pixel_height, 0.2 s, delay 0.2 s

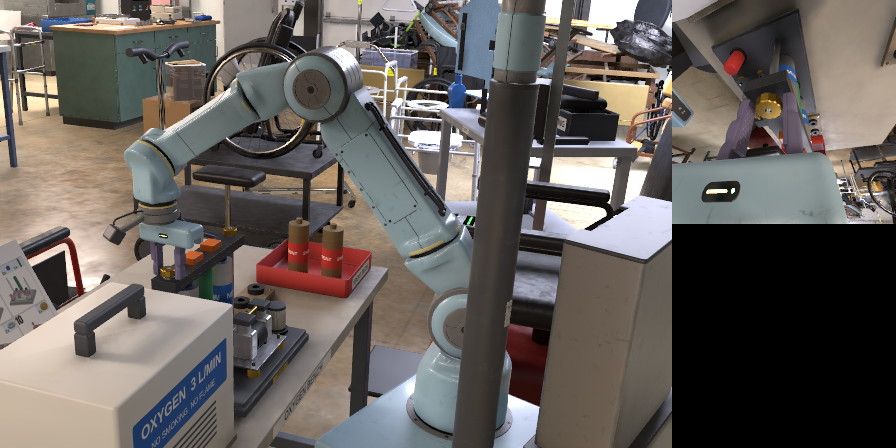R -284 496 1183, 1 100 0, -91 1 42, 34. Base. Camera 735, 1 32 95, 100 -4 0

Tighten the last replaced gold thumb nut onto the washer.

R159270239499391500500
